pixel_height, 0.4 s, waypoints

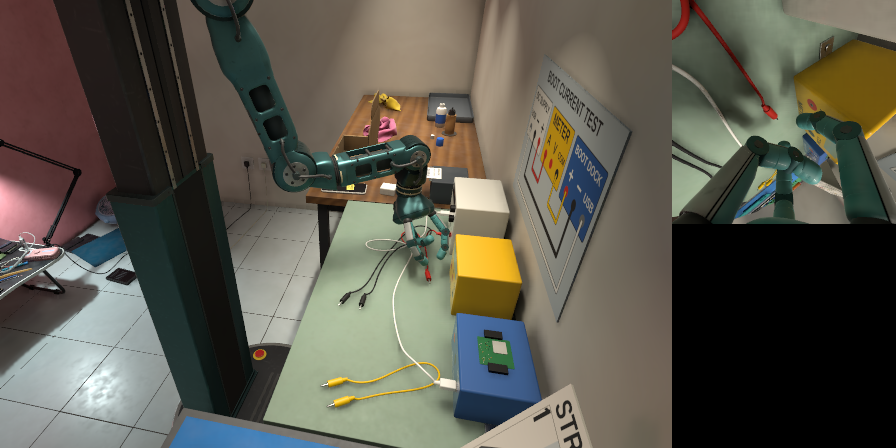R 205 577 758, 29 77 -57, 36 -64 -68, 37, tips 0 29 107, 22 13 153, -22 13 153. Base. Camera 629, -1 54 84, 100 2 0

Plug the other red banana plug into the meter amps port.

R425271009500501500499t500500499i500500500m500500499 B500500500
